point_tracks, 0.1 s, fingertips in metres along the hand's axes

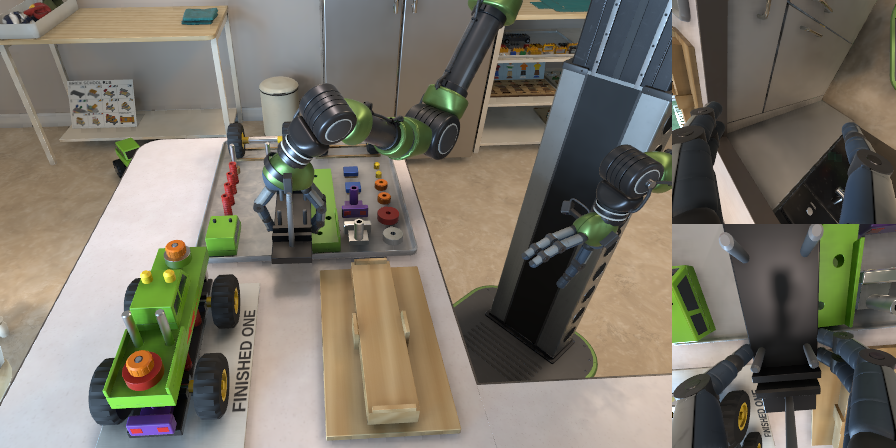R -83 -1 909, 0 78 63, 100 -4 4, 65, tips 0 -41 145, 12 41 147, -12 41 147. L 424 92 947, -65 71 28, 68 39 62, 126, tips 0 75 145, 12 -74 147, -12 -74 147. Base. Camera 1567, 0 -78 -63
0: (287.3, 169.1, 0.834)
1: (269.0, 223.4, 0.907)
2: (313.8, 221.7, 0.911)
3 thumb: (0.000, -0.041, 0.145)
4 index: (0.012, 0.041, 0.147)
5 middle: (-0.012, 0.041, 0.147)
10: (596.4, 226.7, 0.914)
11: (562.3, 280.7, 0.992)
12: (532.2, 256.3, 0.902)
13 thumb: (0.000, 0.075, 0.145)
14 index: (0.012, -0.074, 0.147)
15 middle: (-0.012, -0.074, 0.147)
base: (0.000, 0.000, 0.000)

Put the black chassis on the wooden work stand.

0: (305.4, 185.8, 0.788)
1: (288.8, 241.4, 0.862)
2: (327.8, 239.8, 0.865)
3 thumb: (0.000, -0.010, 0.137)
4 index: (0.012, 0.014, 0.141)
5 middle: (-0.012, 0.014, 0.142)
10: (596.5, 226.6, 0.914)
11: (562.3, 280.7, 0.992)
12: (532.3, 256.2, 0.902)
